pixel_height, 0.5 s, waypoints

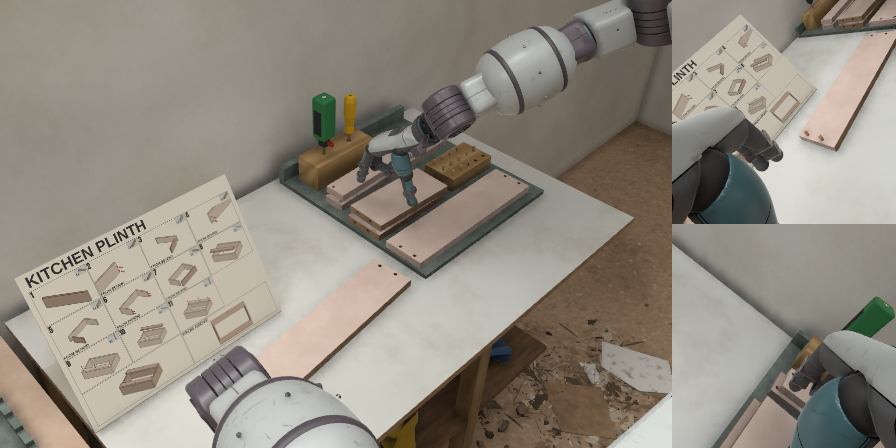R 112 946 1278, -1 100 1, -79 -1 61, 79, tips 21 -9 153, 22 125 154, 9 55 93. L -133 910 646, 0 100 0, 30 0 -95, 119, tips 22 14 152, 30 -130 154, 6 -130 154. Base. Camera 1078, 0 63 77, 100 0 0

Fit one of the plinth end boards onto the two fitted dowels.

R402173112499520499499t501500500i500500500m500500500 L244422168 B500500500
